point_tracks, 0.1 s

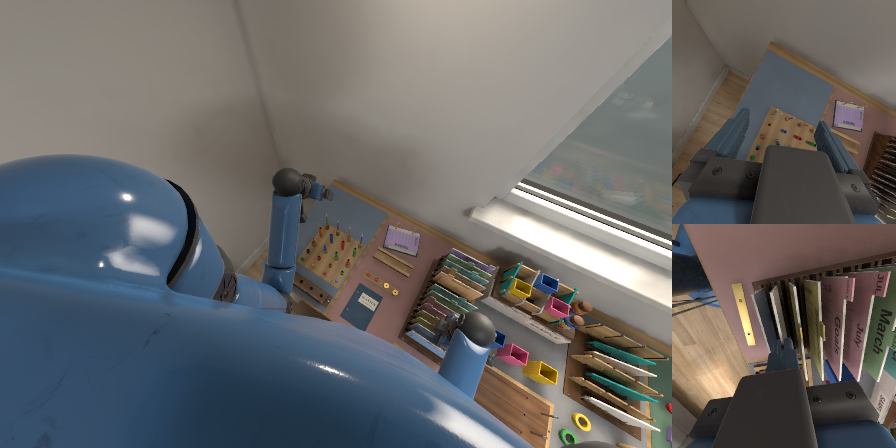R 330 362 717, 1 52 85, 55 -71 43, 2. L -65 -106 779, 24 -1 97, 95 22 -23, 94. Base. Camera 1695, 0 -52 -86
0: (455.0, 332.1, 0.614)
1: (436.9, 339.2, 0.712)
2: (439.3, 332.8, 0.722)
10: (303.2, 187.7, 0.663)
11: (331.8, 195.7, 0.766)
12: (301.4, 189.5, 0.792)
base: (0.000, 0.000, 0.000)

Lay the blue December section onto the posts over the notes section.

0: (458.0, 330.1, 0.593)
1: (437.4, 336.4, 0.692)
2: (439.7, 330.5, 0.701)
10: (303.1, 187.7, 0.663)
11: (331.8, 195.7, 0.766)
12: (301.4, 189.5, 0.792)
